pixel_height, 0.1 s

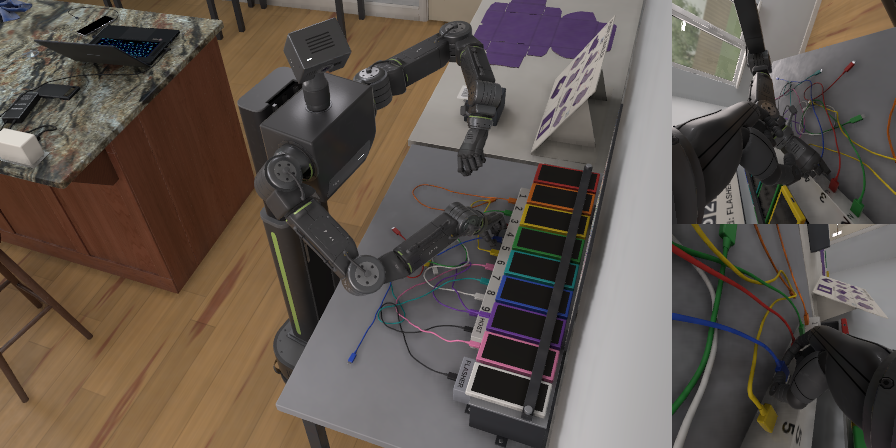R 293 1349 1217, 50 84 -20, 37 0 93, 5, tips 15 27 90, 16 50 91, 5 38 52, -9 37 47, -18 36 42. L 236 1173 1305, 25 94 -25, 71 0 70, 15, tips 14 -20 91, 14 -59 92, 6 -37 62, -8 -34 56, -17 -33 50. Base. Camera 1370, -8 71 70, 99 11 0

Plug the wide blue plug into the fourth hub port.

R498240016502500498495t503525483i505478483m500500500r500500500l500500500 L474171196500500500499t500500500i500500500m500500500r500500499l500500499 B500500500
